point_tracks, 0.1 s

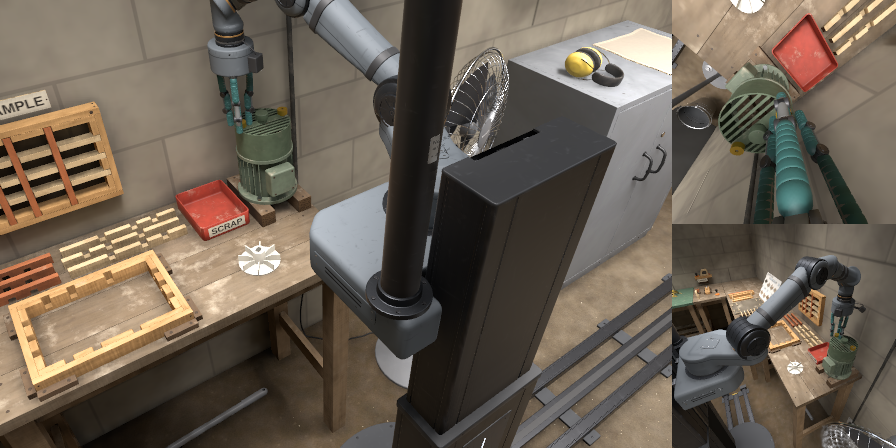R -233 -246 1332, -1 77 64, -80 38 -46, 35. Base. Camera 915, 1 -77 -64
0: (233.2, 74.6, 1.255)
1: (248.6, 117.9, 1.345)
2: (228.4, 124.6, 1.319)
base: (0.000, 0.000, 0.000)

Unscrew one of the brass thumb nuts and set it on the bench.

0: (233.4, 74.6, 1.255)
1: (245.0, 119.1, 1.341)
2: (232.3, 123.3, 1.324)
